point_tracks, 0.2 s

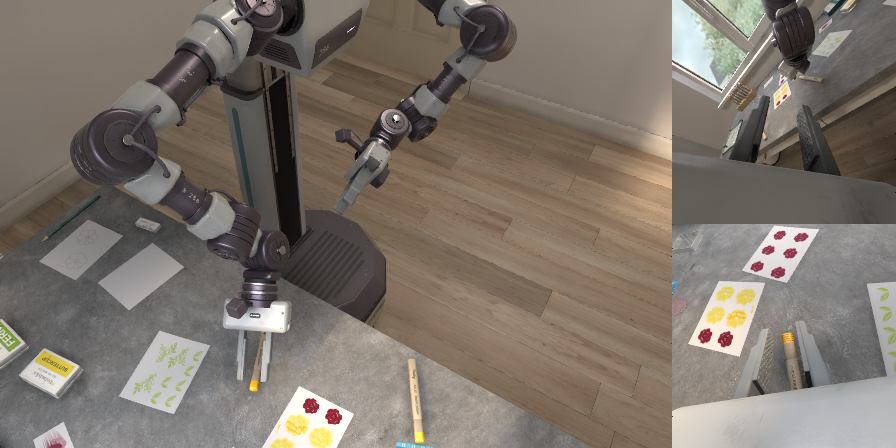R -143 270 898, -6 99 -10, -100 -6 6, 30. L 12 -32 1012, -45 75 -49, -36 34 87, 36. Camera 871, -1 -68 -73
0: (257.2, 309.6, 0.910)
1: (266.0, 380.9, 0.897)
2: (237.7, 378.7, 0.900)
10: (367.3, 163.6, 1.070)
11: (336.0, 211.6, 1.036)
12: (346.7, 200.9, 0.988)

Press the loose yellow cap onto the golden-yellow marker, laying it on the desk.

0: (256.7, 308.2, 0.908)
1: (265.4, 379.7, 0.895)
2: (237.0, 377.5, 0.898)
10: (367.3, 163.5, 1.070)
11: (336.0, 211.6, 1.037)
12: (346.7, 200.8, 0.988)
